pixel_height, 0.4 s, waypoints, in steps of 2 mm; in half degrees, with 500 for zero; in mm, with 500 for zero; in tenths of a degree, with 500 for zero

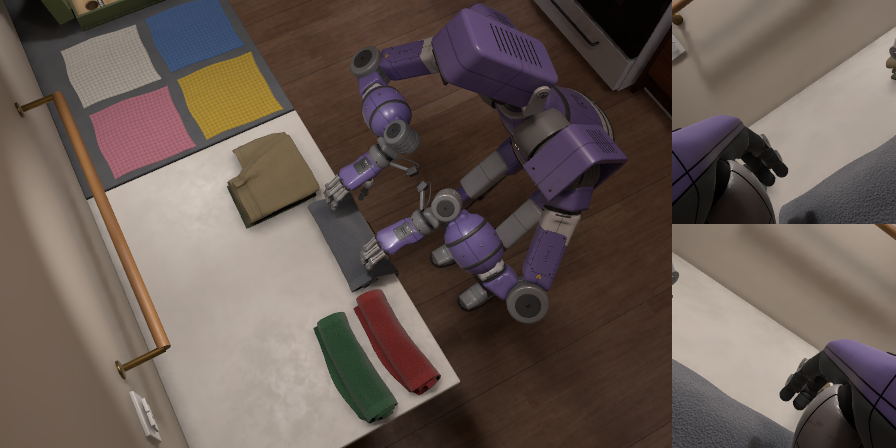R 24 1530 810, -26 95 -17, -84 -31 -44, 71, tips 15 4 124, 21 90 125, 4 90 125, -13 90 122. L 101 1530 661, -29 95 -12, 84 31 44, 70, tips 15 -4 124, 21 -89 125, 4 -89 125, -12 -90 121. Base. Camera 2415, 0 90 44, 100 0 0

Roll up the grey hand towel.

R344201442502500497505t500495500i500504500m500504500r500505500 L375253442502500497504t500504500i500496500m500496500r500496500 B500500500
